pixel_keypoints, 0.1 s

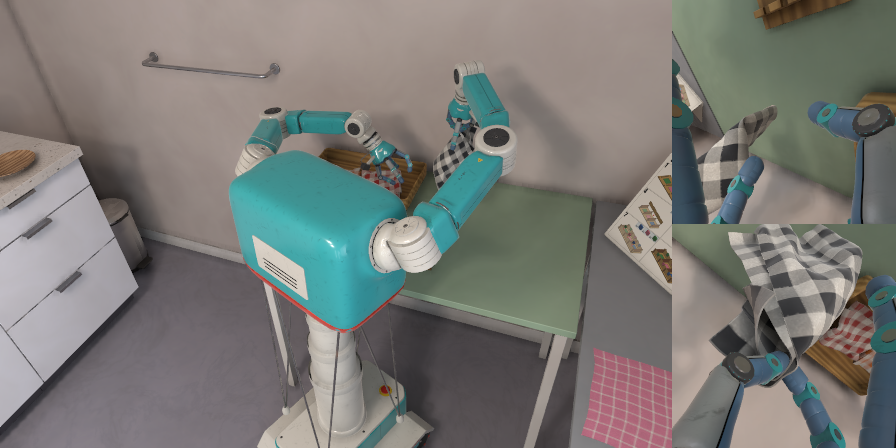R 375 -290 1555, 8 52 85, -93 -27 26, 0, tips 0 -4 122, 76 0 122, 0 6 121, -75 0 122. L 207 -156 1638, 65 73 23, -76 60 24, 50, tips 0 32 123, 92 0 112, 0 -32 123, -93 0 111. Base. Camera 1095, -9 -78 -62

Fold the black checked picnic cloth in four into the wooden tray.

R628315498625359498618356498t500516488i499500500m500480486r500500500 L541384500555437498574414499t500500500i504500496m500500500r497500497
